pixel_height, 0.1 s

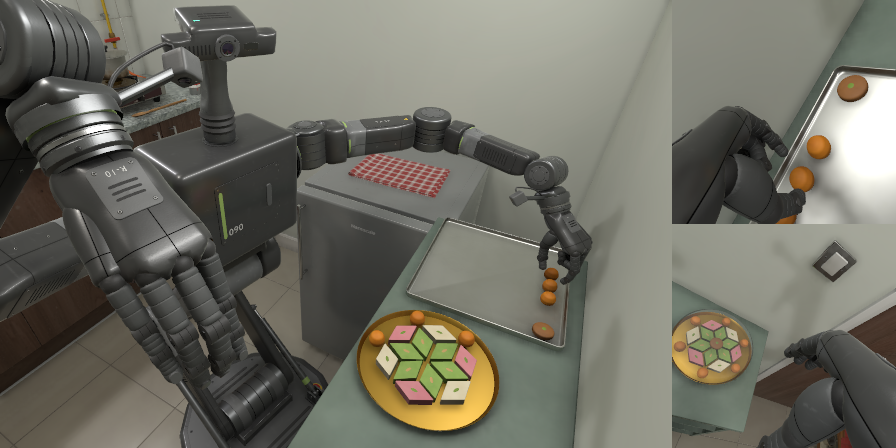R -120 257 236, 0 100 0, 75 0 -66, 96, tips 15 -12 123, 21 106 124, 4 106 125, -13 107 122, -28 104 102. L 499 593 681, -1 100 0, -49 0 87, 23, tips 15 -20 124, 15 -74 125, 7 -43 74, -9 -40 66, -21 -39 59. Base. Camera 655, 1 57 82, 100 -2 0

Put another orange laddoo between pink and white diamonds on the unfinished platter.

R187312398500500500500 L556270063500499499499t500500500i500501500m500500500r500500500l500500500 B500500500
